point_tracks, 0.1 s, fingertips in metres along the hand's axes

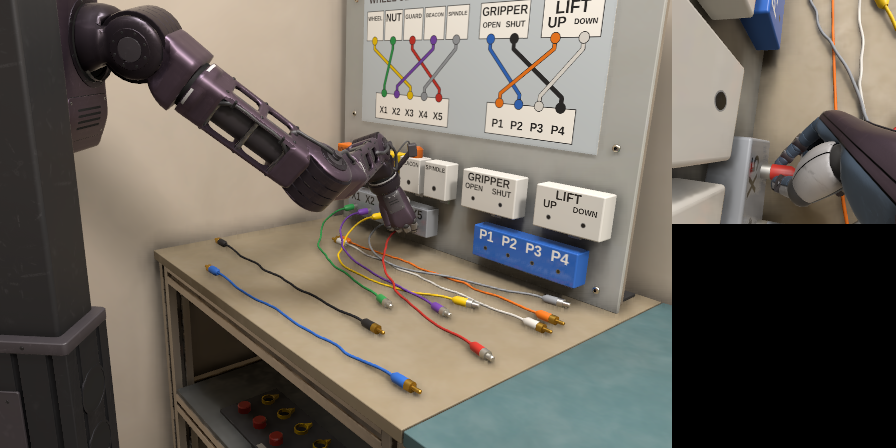R 159 1 1252, 29 38 88, 30 84 -46, 0, tips 8 32 103, 13 51 107, 5 38 53, -9 36 47, -18 35 43. Base. Camera 408, 1 -96 -28
0: (398.6, 200.1, 1.146)
1: (407.7, 219.4, 1.256)
2: (411.2, 227.4, 1.247)
3 thumb: (0.008, 0.032, 0.103)
4 index: (0.013, 0.051, 0.107)
5 middle: (0.005, 0.038, 0.053)
6 ring: (-0.009, 0.036, 0.047)
7 little: (-0.018, 0.035, 0.043)
base: (0.000, 0.000, 0.000)

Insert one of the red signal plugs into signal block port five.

0: (398.6, 201.3, 1.147)
1: (407.8, 220.0, 1.257)
2: (411.3, 227.8, 1.248)
3 thumb: (0.016, 0.058, 0.091)
4 index: (0.019, 0.019, 0.089)
